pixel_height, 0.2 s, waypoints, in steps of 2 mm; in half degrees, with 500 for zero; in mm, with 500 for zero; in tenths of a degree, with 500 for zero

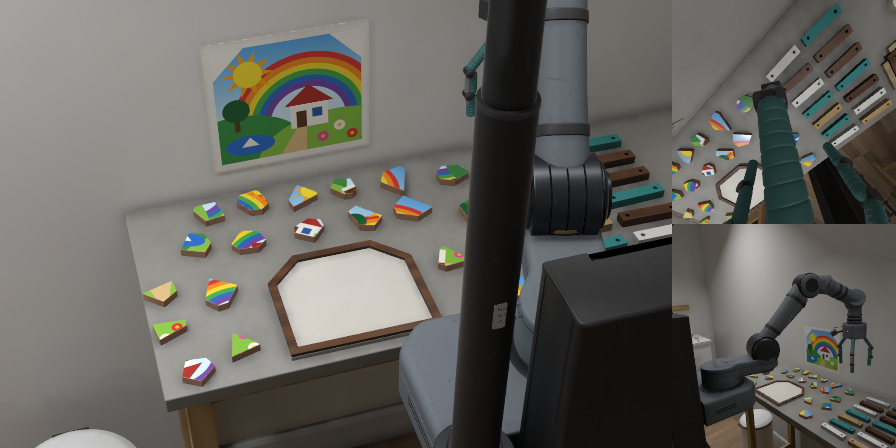R 265 987 1461, 0 100 0, 96 0 27, 128. Base. Camera 1947, -1 64 77, 100 2 0

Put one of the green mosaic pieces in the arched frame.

R510116470 B500500500
